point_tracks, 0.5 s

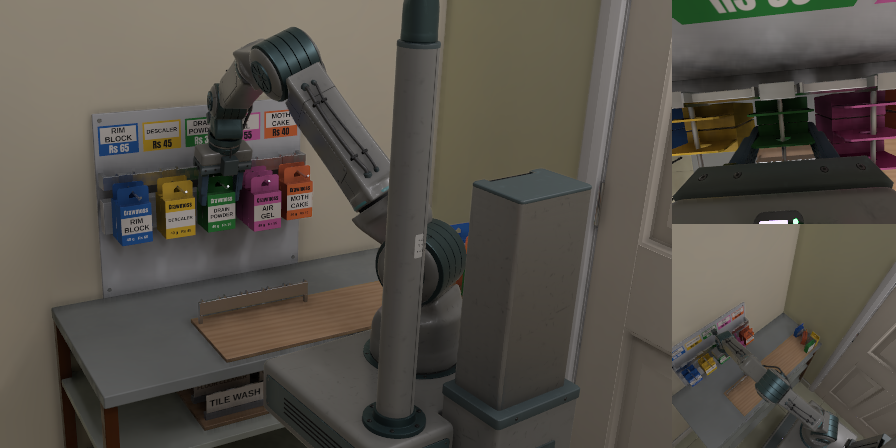R -247 -58 1850, -16 83 54, 87 -14 47, 63. Base. Camera 818, 3 -94 -34
0: (223.1, 146.0, 1.785)
1: (199.7, 198.1, 1.830)
2: (236.1, 193.1, 1.869)
base: (0.000, 0.000, 0.000)

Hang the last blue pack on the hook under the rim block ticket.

0: (224.6, 143.3, 1.774)
1: (198.3, 196.2, 1.817)
2: (240.2, 190.5, 1.862)
